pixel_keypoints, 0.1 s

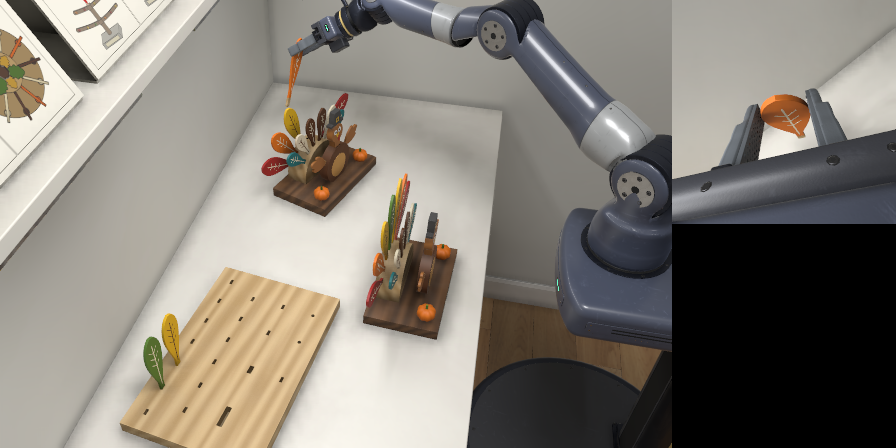R -84 -400 1601, -82 34 46, 40 -23 89, 43. Base. Camera 1096, 0 -74 -68

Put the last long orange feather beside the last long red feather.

R519219526471252526481255520 B500500500
